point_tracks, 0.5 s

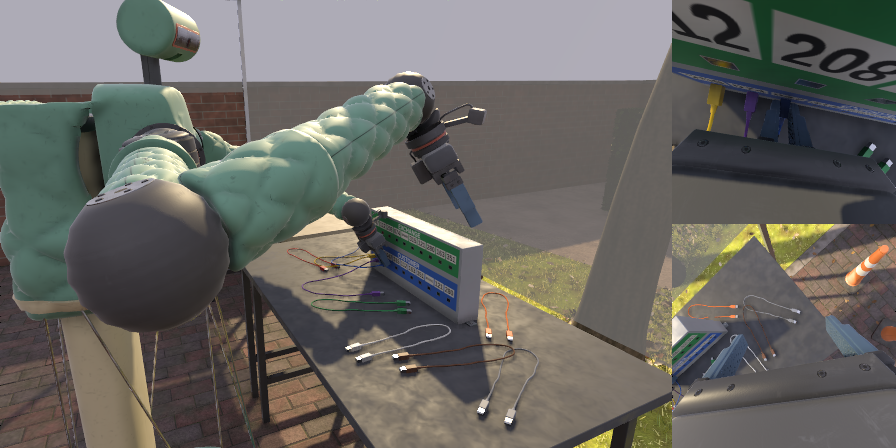R 221 -26 755, 51 83 21, -7 28 -96, 110. L 159 123 1456, 47 76 44, 41 24 -88, 13. Base. Camera 590, -2 -96 -28
0: (431.4, 147.0, 0.730)
1: (456.6, 199.4, 0.817)
2: (473.1, 218.3, 0.693)
10: (367.3, 233.0, 1.404)
11: (386.0, 262.0, 1.442)
12: (380.9, 258.9, 1.470)
base: (0.000, 0.000, 0.000)

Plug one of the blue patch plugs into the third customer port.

0: (430.8, 146.8, 0.730)
1: (456.1, 199.2, 0.817)
2: (472.5, 218.0, 0.693)
10: (367.3, 233.1, 1.403)
11: (386.8, 262.7, 1.437)
12: (380.0, 258.4, 1.475)
